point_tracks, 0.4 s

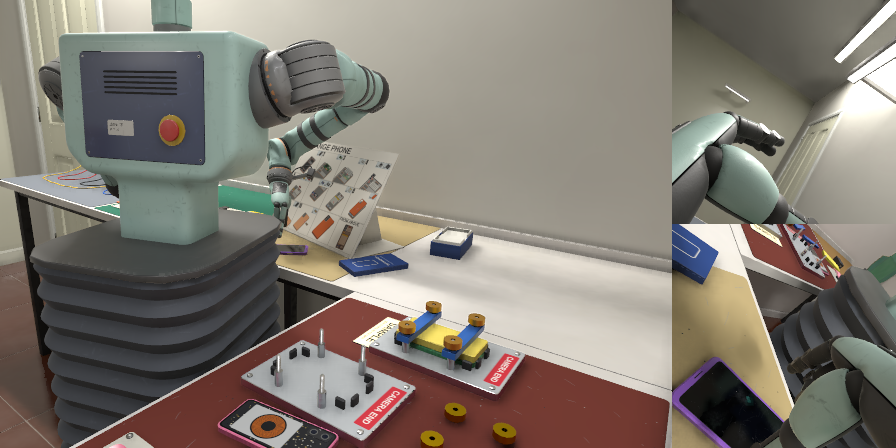R -133 12 1180, -3 97 26, -2 26 -97, 61, tips 13 -11 103, 13 89 104, 5 37 62. L -451 -480 1334, 9 -37 93, 89 45 10, 81, tips 13 10 103, 18 -89 104, 3 -89 105. Base. Camera 386, 2 -96 -27
0: (281.2, 179.5, 1.149)
1: (283.1, 223.5, 1.219)
2: (278.8, 232.2, 1.140)
3: (0.013, -0.011, 0.103)
4: (0.013, 0.089, 0.104)
5: (0.005, 0.037, 0.062)
10: (154.2, 52.3, 1.223)
11: (189.6, 59.4, 1.338)
12: (156.3, 41.9, 1.329)
13: (0.013, 0.010, 0.103)
14: (0.018, -0.089, 0.104)
15: (0.003, -0.089, 0.105)
base: (0.000, 0.000, 0.000)

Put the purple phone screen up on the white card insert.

0: (281.4, 181.0, 1.149)
1: (283.2, 225.1, 1.217)
2: (279.1, 233.5, 1.143)
3: (0.013, -0.007, 0.104)
4: (0.013, 0.082, 0.105)
10: (154.3, 52.3, 1.222)
11: (189.6, 59.4, 1.338)
12: (156.4, 41.8, 1.329)
